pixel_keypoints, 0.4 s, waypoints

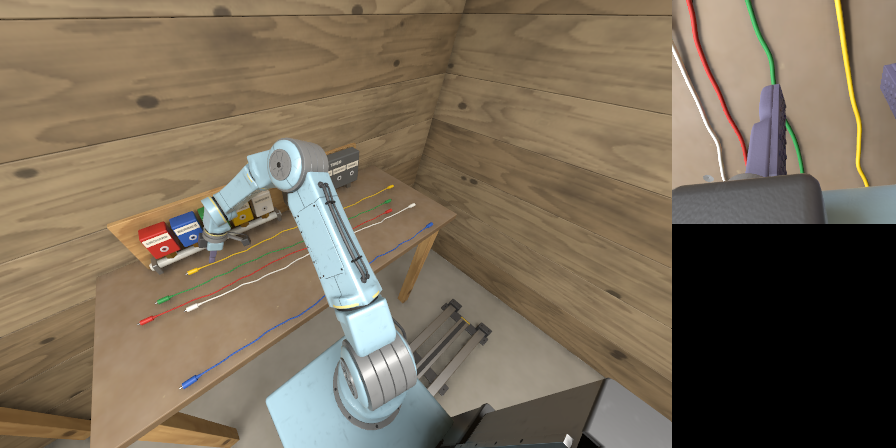R -405 111 731, -38 80 46, -49 -60 63, 54. Base. Camera 665, 0 -72 -69

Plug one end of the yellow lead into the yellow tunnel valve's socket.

R368523514366577512361554509
